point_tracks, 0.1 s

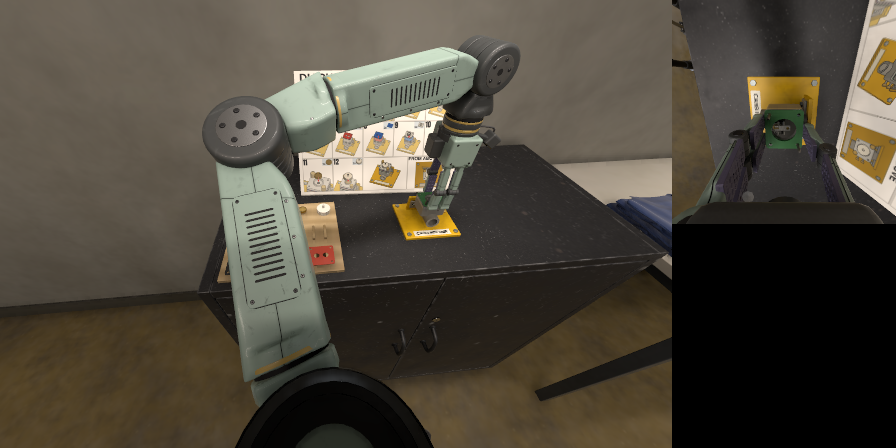R 219 -67 546, -1 70 72, -10 -71 69, 48. Camera 422, 0 -71 -71
0: (452.3, 142.6, 0.460)
1: (439.1, 202.8, 0.522)
2: (427.7, 183.7, 0.569)

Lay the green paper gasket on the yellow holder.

0: (452.3, 142.6, 0.460)
1: (440.5, 205.2, 0.517)
2: (426.6, 181.8, 0.574)
